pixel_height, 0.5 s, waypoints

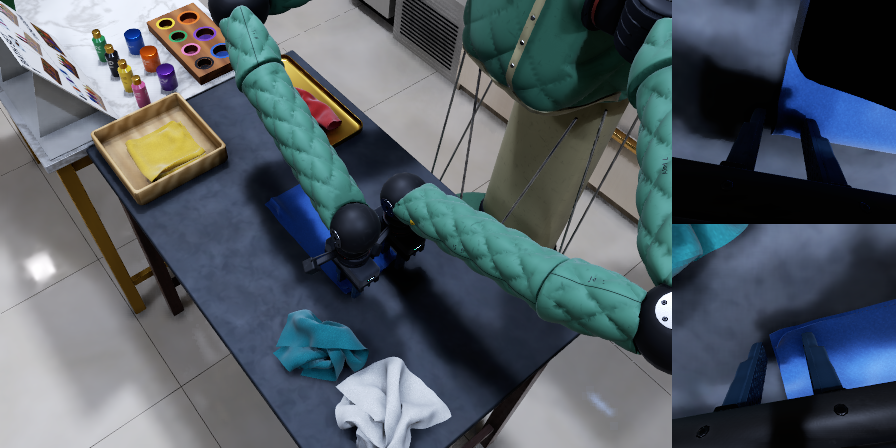R 29 1086 633, -3 100 5, -61 -6 79, 35. L 119 1085 701, -3 100 4, -61 -5 79, 35. Base. Camera 1104, 0 81 58, 100 0 0

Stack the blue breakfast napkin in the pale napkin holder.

R349285012500500500497 L391256012500500500496 B500500500
